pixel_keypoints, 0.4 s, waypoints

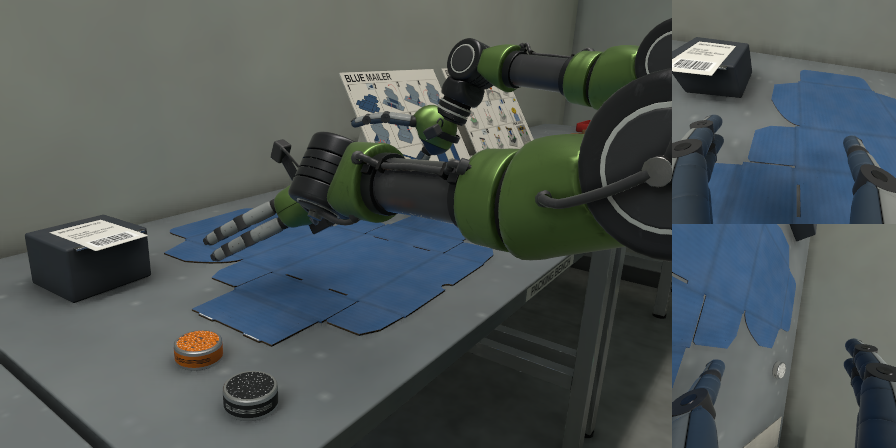R 77 -125 1032, -88 40 26, -45 -87 -20, 126, tips 0 -75 146, 12 74 147, -12 74 147. L -111 9 784, -67 35 66, 61 -26 75, 126, tips 0 75 145, 12 -74 147, -12 -74 147. Base. Camera 317, 1 -95 -30

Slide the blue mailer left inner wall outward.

R597375511t500500500i500500500m500500500 L472487517453510514381554517 B500500500
